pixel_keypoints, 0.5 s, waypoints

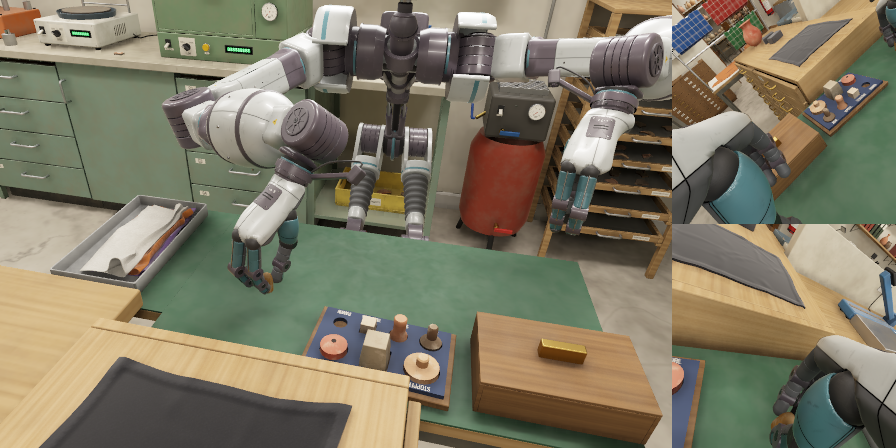R -113 90 794, -4 85 52, -73 33 -60, 10, tips 21 41 153, 30 72 155, 6 71 154. L 379 -19 786, -2 85 52, 47 -45 76, 49, tips 21 -23 153, 30 -93 155, 6 -93 155. Camera 576, 3 -85 -53

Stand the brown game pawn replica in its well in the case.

R478504468482594466473602473t501509498i500494498m500497499 L748380500729468502724497497t500500500i500500500m500500500
